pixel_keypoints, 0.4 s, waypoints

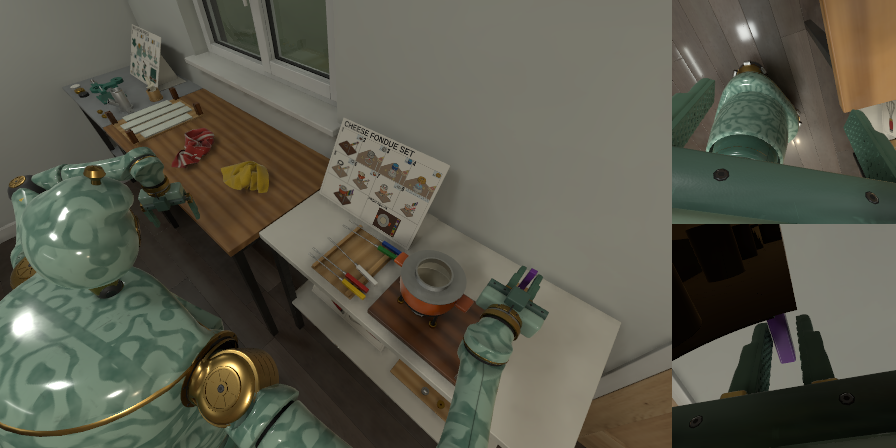R 410 112 650, 69 -56 47, -73 -50 48, 22. L -498 -16 959, 4 67 74, 97 -21 14, 110. Base. Camera 824, -4 -66 -75

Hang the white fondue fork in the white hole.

R673613439708562443686546445 L324448500363484500320497501 B500500500
